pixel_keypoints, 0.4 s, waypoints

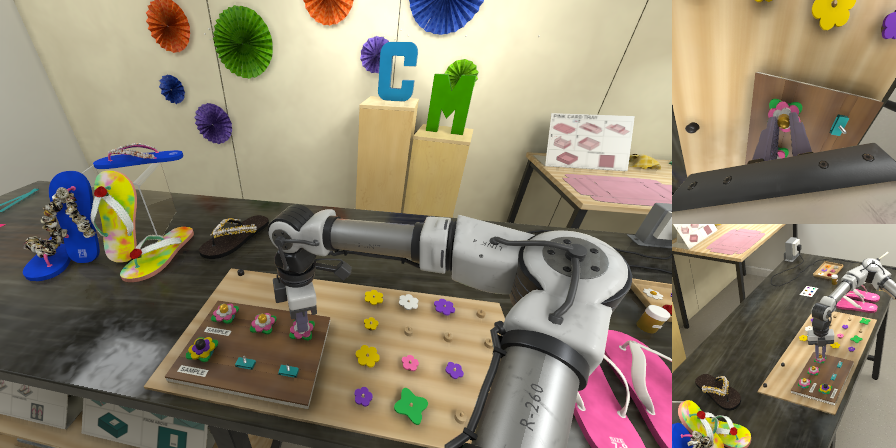R -71 198 612, 0 85 53, 26 51 -82, 16. Base. Camera 554, 0 -85 -53

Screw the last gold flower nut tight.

R461576501468629511461658490 B500500500
